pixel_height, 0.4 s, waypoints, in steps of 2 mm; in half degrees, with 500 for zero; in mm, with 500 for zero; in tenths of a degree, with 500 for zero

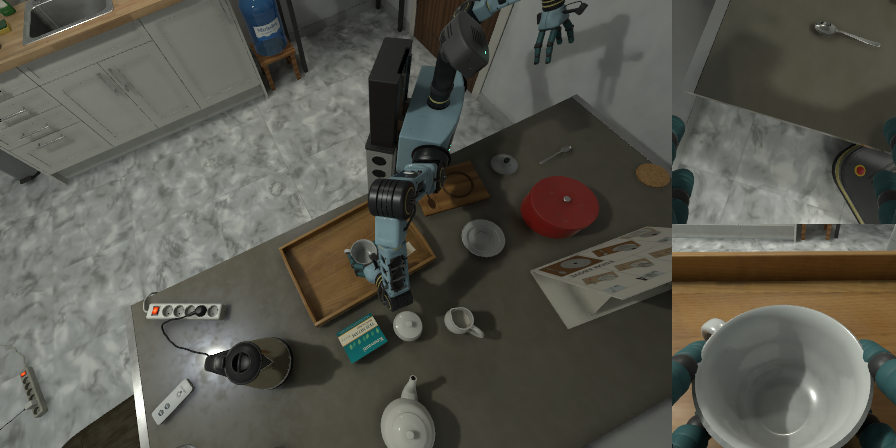R -25 975 337, -41 50 77, 88 0 47, 79, tips 19 -48 131, 19 47 131, -19 42 131, -19 -43 131. L 661 771 980, 33 87 -38, -75 0 -66, 112, tips 19 66 131, 19 -66 131, -19 -66 131, -19 66 131. Base. Camera 1781, -11 90 42, 99 13 0

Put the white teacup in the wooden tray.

R364254400500500500497t500499500i500501500m500501500r500499500 L553049505 B500500500
